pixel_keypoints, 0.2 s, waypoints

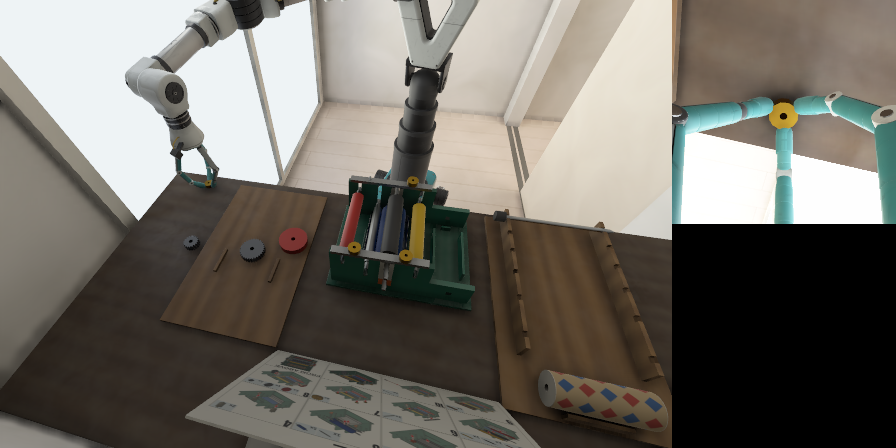R -387 -125 932, 3 63 77, -88 -34 32, 20, tips 0 -17 198, 14 8 198, -13 8 198. Base. Camera 644, -4 -63 -77

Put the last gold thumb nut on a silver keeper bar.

R356384491374435494369431490t500512497i484491494m516490494 B500500500
